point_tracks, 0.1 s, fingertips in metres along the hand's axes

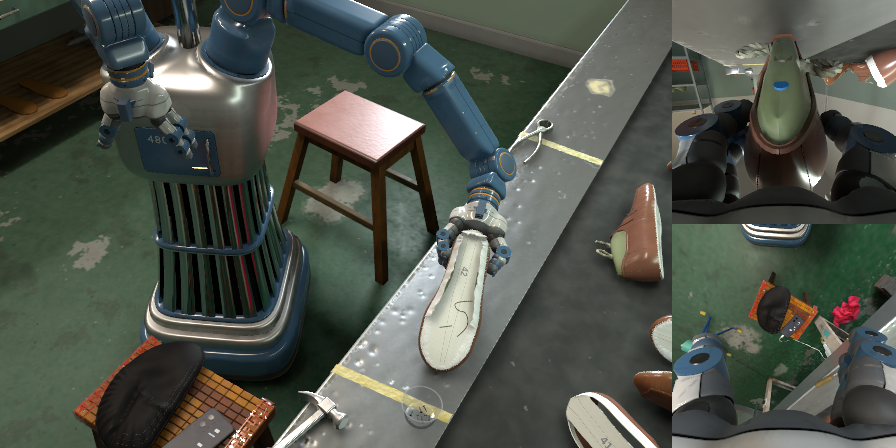R -318 -139 1046, 0 74 68, 99 7 -8, 115, tips 0 -72 116, 15 70 117, -15 70 117. L 242 63 1146, -33 80 -50, 94 23 -24, 59, tips 0 45 116, 16 -35 117, -15 -39 117. Camera 909, 0 -74 -67
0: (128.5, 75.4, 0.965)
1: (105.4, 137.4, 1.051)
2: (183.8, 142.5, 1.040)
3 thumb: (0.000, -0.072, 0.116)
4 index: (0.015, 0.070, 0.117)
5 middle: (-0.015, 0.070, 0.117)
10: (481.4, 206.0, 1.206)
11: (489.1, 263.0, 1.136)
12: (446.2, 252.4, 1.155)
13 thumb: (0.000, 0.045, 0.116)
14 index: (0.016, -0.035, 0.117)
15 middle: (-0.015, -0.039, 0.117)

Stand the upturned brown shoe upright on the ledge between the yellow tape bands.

0: (128.0, 75.2, 0.965)
1: (105.0, 137.2, 1.051)
2: (183.4, 142.3, 1.041)
10: (476.9, 193.6, 1.170)
11: (482.2, 254.8, 1.115)
12: (446.3, 247.1, 1.129)
13 thumb: (0.000, 0.026, 0.112)
14 index: (0.015, -0.020, 0.112)
15 middle: (-0.015, -0.024, 0.114)
